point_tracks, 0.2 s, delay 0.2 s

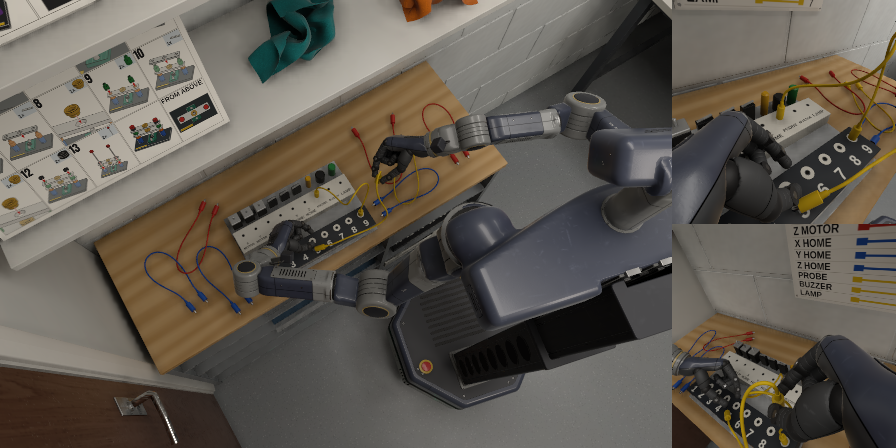R 104 -115 1292, -49 73 49, -74 -64 21, 2, tips 15 35 124, 16 58 125, 7 45 63, -10 43 56, -22 41 51. L -69 36 1433, 68 11 72, 15 95 -28, 8, tips 15 -30 124, 16 -63 126, 7 -44 72, -10 -40 64, -22 -40 56. Base. Camera 1444, 1 -32 -95
0: (406.9, 133.4, 1.234)
1: (382.5, 177.1, 1.290)
2: (375.5, 171.5, 1.295)
3: (0.015, 0.035, 0.124)
4: (0.016, 0.058, 0.125)
5: (0.007, 0.045, 0.063)
6: (-0.010, 0.043, 0.056)
7: (-0.022, 0.041, 0.051)
10: (273.9, 232.4, 1.346)
11: (309.6, 241.8, 1.429)
12: (308.2, 231.5, 1.437)
13: (0.015, -0.030, 0.124)
14: (0.016, -0.063, 0.126)
15: (0.007, -0.044, 0.072)
16: (-0.010, -0.040, 0.064)
17: (-0.022, -0.040, 0.056)
base: (0.000, 0.000, 0.000)

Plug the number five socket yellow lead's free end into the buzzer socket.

0: (407.0, 133.4, 1.234)
1: (382.4, 177.0, 1.290)
2: (375.9, 171.6, 1.294)
3: (0.017, 0.052, 0.118)
4: (0.019, 0.041, 0.119)
5: (0.007, 0.045, 0.064)
6: (-0.011, 0.043, 0.055)
7: (-0.021, 0.041, 0.051)
10: (273.8, 231.9, 1.338)
11: (310.0, 241.4, 1.420)
12: (308.2, 231.1, 1.429)
14: (0.015, -0.063, 0.125)
15: (0.006, -0.043, 0.074)
16: (-0.010, -0.040, 0.066)
17: (-0.021, -0.039, 0.059)
